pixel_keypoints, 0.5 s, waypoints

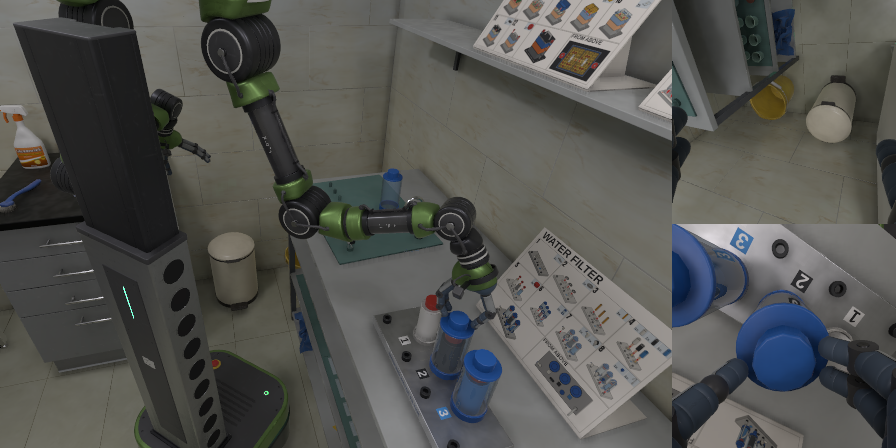R 277 202 912, -8 84 54, -81 -38 46, 49, tips 0 -34 145, 12 32 146, -12 32 146. L -516 -207 1430, 31 60 74, -94 32 13, 126, tips 0 75 145, 12 -74 147, -12 -74 147. Base. Camera 883, 4 -83 -56

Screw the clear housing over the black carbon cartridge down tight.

R637572500635644503611625497t500508500i500494500m500494500 L331371500 B500500500
